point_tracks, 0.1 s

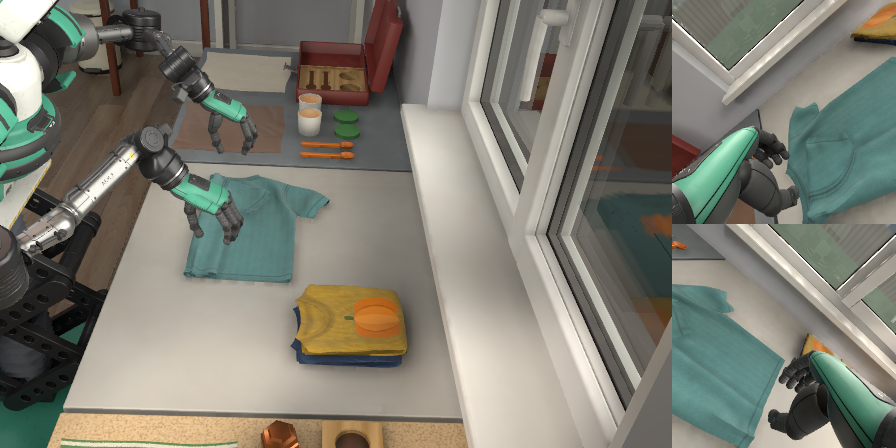R -232 14 1266, -2 82 58, 100 0 4, 39, tips 15 20 124, 21 74 125, 4 74 125, -12 74 122, -28 76 109. L -236 -173 1525, -1 81 58, -100 0 -2, 39, tips 14 -20 124, 21 -74 125, 4 -74 125, -13 -74 122, -28 -76 109. Base. Camera 870, 6 -81 -58
0: (207.0, 176.5, 1.196)
1: (197.2, 230.5, 1.265)
2: (228.4, 230.4, 1.267)
3: (0.015, 0.020, 0.124)
4: (0.021, 0.074, 0.125)
5: (0.004, 0.074, 0.125)
6: (-0.012, 0.074, 0.122)
7: (-0.028, 0.076, 0.109)
10: (227.5, 99.0, 1.455)
11: (218.9, 147.3, 1.524)
12: (244.6, 147.4, 1.525)
13: (0.014, -0.020, 0.124)
14: (0.021, -0.074, 0.125)
15: (0.004, -0.074, 0.125)
16: (-0.013, -0.074, 0.122)
17: (-0.028, -0.076, 0.109)
base: (0.000, 0.000, 0.000)

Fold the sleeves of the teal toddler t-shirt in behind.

0: (219.8, 168.6, 1.187)
1: (208.8, 223.4, 1.255)
2: (240.6, 223.4, 1.257)
3: (0.015, 0.019, 0.124)
5: (0.004, 0.073, 0.125)
6: (-0.012, 0.075, 0.122)
10: (238.4, 91.8, 1.445)
11: (228.9, 140.8, 1.514)
12: (255.2, 140.9, 1.515)
13: (0.015, -0.020, 0.124)
